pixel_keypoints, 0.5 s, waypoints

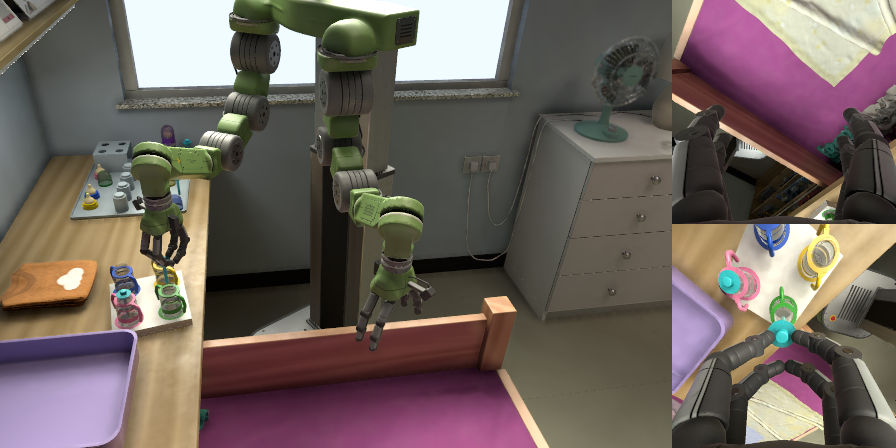R -399 82 1294, -3 84 54, 56 -44 70, 17, tips 19 -17 147, 18 16 146, -18 7 143, -18 -7 142. L 112 205 1136, -3 84 54, -69 38 -62, 126, tips 18 74 147, 18 -74 147, -18 -74 147, -18 74 147. Base. Camera 977, 3 -84 -54

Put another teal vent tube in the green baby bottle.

R328512522331577524340570516t500509497i500488495m500498499r500502499 L557577500 B500500500
